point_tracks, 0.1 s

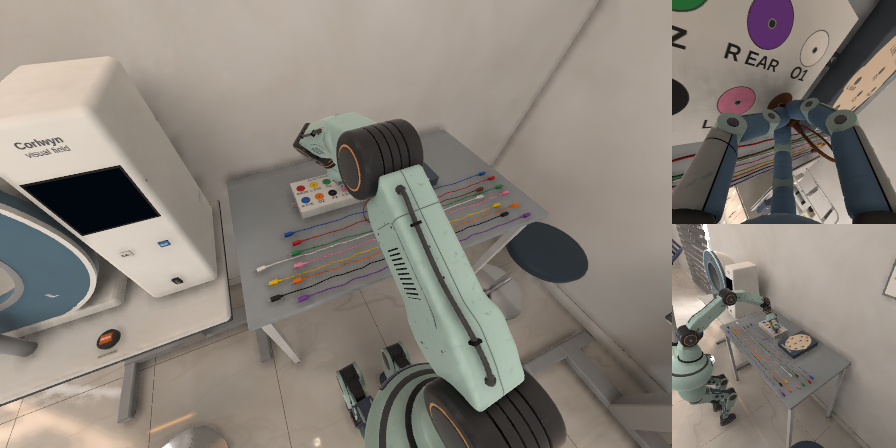R 69 -152 836, 56 30 77, 74 -60 -31, 1, tips 0 -2 143, 11 4 146, -12 5 146. Base. Head -22 52. Camera 629, 0 -62 -79
0: (335.6, 164.3, 0.744)
1: (352.0, 182.7, 0.839)
2: (356.5, 178.8, 0.833)
3: (0.000, -0.002, 0.143)
4: (0.011, 0.004, 0.146)
5: (-0.012, 0.005, 0.146)
base: (0.000, 0.000, 0.000)
head: (-0.382, 0.908)

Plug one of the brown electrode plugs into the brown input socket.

0: (335.8, 163.4, 0.741)
1: (351.9, 182.3, 0.837)
2: (356.9, 178.1, 0.830)
3: (0.000, -0.004, 0.143)
4: (0.012, 0.006, 0.146)
5: (-0.013, 0.007, 0.146)
